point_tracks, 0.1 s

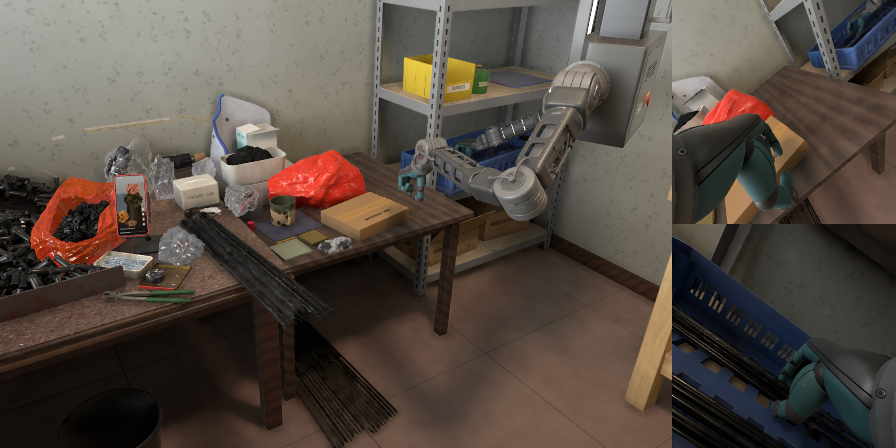R 561 -291 2552, -21 72 66, -61 -63 49, 25, tips 15 24 125, 21 64 126, 4 64 125, -13 64 121. L 242 -81 1773, 0 89 46, 41 42 -81, 16, tips 17 -25 106, 17 -68 108, 6 -44 74, -10 -41 66. Base. Camera 1410, 1 -89 -46
0: (468.2, 137.4, 2.473)
1: (462.0, 161.9, 2.541)
2: (454.9, 156.3, 2.563)
3: (0.015, 0.024, 0.125)
4: (0.021, 0.064, 0.126)
5: (0.004, 0.064, 0.125)
6: (-0.013, 0.064, 0.121)
10: (414.2, 161.7, 1.719)
11: (414.6, 199.6, 1.759)
12: (408.7, 195.3, 1.788)
13: (0.017, -0.025, 0.106)
14: (0.017, -0.068, 0.108)
15: (0.006, -0.044, 0.074)
16: (-0.010, -0.041, 0.066)
base: (0.000, 0.000, 0.000)

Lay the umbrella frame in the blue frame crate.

0: (468.2, 137.5, 2.473)
1: (462.2, 162.1, 2.540)
2: (454.7, 156.2, 2.564)
3: (0.015, 0.022, 0.125)
4: (0.021, 0.066, 0.126)
5: (0.004, 0.066, 0.125)
6: (-0.013, 0.067, 0.121)
10: (414.2, 161.7, 1.718)
11: (414.6, 199.6, 1.758)
12: (408.7, 195.3, 1.788)
13: (0.017, -0.025, 0.107)
15: (0.007, -0.044, 0.073)
16: (-0.010, -0.040, 0.065)
